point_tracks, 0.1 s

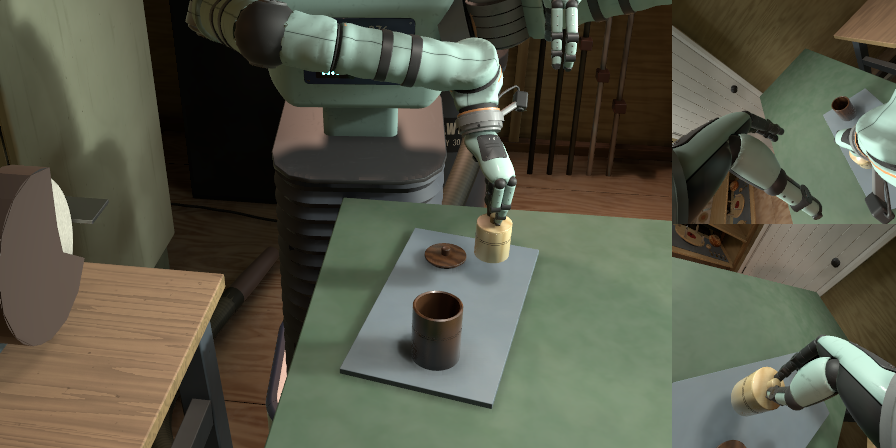R 223 -14 1223, 1 85 53, 20 52 -83, 3, tips 13 28 105, 14 49 106, 6 37 53. L 286 -231 1137, 1 85 53, 6 -53 84, 81, tips 13 10 103, 18 -89 104, 3 -90 105. Camera 769, -2 -85 -53
0: (501.4, 136.1, 1.159)
1: (491.1, 208.9, 1.233)
2: (496.7, 217.2, 1.214)
3: (0.013, 0.028, 0.105)
4: (0.014, 0.049, 0.106)
5: (0.006, 0.037, 0.053)
10: (565.9, -46.6, 1.073)
11: (548.6, 32.9, 1.179)
12: (560.1, 60.8, 1.095)
13: (0.013, 0.010, 0.103)
14: (0.018, -0.089, 0.104)
15: (0.003, -0.090, 0.105)

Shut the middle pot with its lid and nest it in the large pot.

0: (489.9, 138.2, 1.114)
1: (480.1, 214.2, 1.187)
2: (485.1, 221.8, 1.170)
3: (0.014, 0.038, 0.102)
4: (0.015, 0.040, 0.103)
10: (566.2, -46.0, 1.072)
11: (549.0, 33.5, 1.179)
12: (560.6, 61.5, 1.094)
